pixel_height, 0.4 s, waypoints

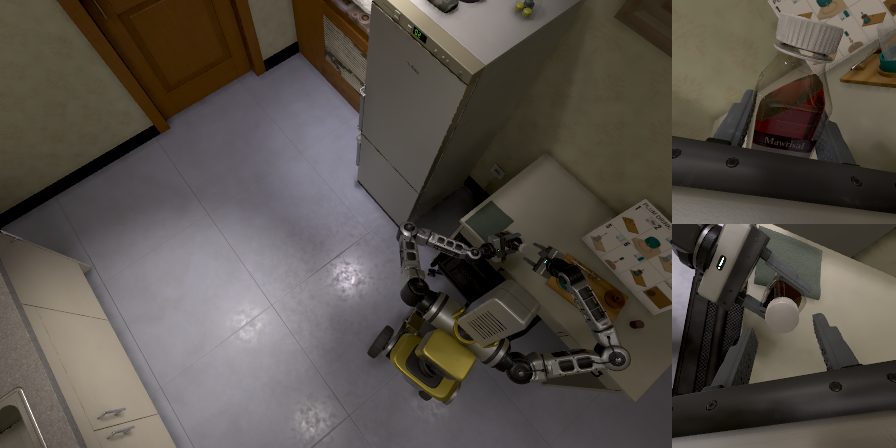R 766 1463 423, -19 76 63, 48 -49 73, 57. L 758 1548 496, 96 0 29, 22 66 -72, 55. Base. Camera 1679, -1 94 35, 100 1 0

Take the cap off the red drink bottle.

R524248188500500500500 L517241132500500500490
